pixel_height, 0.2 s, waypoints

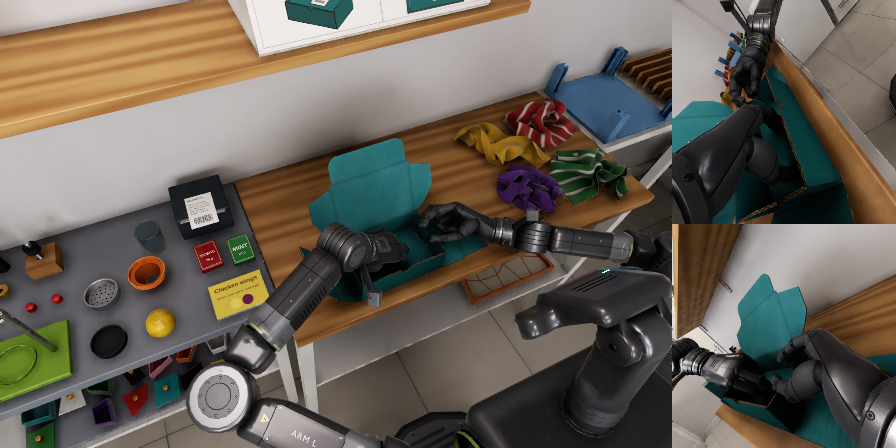R 221 768 541, -89 17 -41, -44 -15 89, 25, tips 19 32 122, 23 67 124, 8 75 124, -10 40 62, -21 40 56. L 109 815 479, -6 98 21, -91 3 -41, 60, tips 12 -12 124, 23 -86 125, 6 -88 125, -10 -41 63, -21 -39 57. Base. Camera 833, 1 81 59, 100 -1 0

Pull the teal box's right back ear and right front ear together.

R429231061500500499502t497497501i501502501m499499501r500500497l500500498 L378269006499500500508t503506501i501498500m500500500r500500500l500500500 B500500500
